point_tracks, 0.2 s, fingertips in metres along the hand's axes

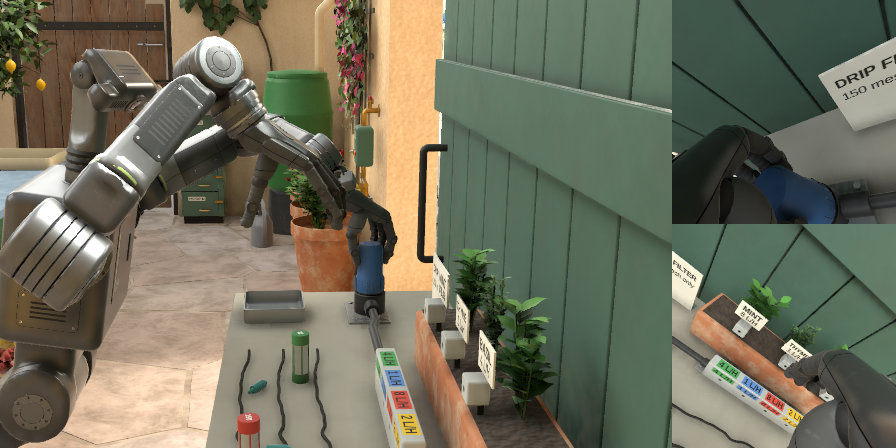R -59 -7 1125, -1 97 23, 100 -1 7, 96, tips 15 -12 123, 21 106 124, 4 106 125, -13 107 122, -28 104 102. L 66 64 1610, -1 97 23, -92 8 -38, 40, tips 15 -20 124, 21 -75 125, 4 -75 125, -13 -68 122, -28 -70 109. Base. Camera 548, 0 -97 -23
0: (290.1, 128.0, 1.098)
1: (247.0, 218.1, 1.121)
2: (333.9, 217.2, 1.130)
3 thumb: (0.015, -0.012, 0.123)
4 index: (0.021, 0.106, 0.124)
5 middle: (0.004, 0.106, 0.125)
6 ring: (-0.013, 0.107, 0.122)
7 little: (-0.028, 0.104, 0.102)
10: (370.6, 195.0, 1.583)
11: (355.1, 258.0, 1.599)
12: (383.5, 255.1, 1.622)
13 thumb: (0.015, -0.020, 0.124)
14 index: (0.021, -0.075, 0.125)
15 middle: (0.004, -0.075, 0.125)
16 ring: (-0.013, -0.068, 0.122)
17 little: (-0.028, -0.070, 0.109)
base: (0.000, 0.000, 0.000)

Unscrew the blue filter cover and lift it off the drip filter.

0: (289.9, 128.0, 1.097)
1: (246.9, 218.1, 1.121)
2: (333.7, 217.2, 1.130)
10: (371.0, 194.5, 1.583)
11: (363.2, 258.5, 1.592)
12: (376.5, 253.6, 1.627)
13 thumb: (0.018, -0.047, 0.116)
14 index: (0.020, -0.058, 0.122)
15 middle: (0.004, -0.064, 0.122)
17 little: (-0.027, -0.070, 0.109)
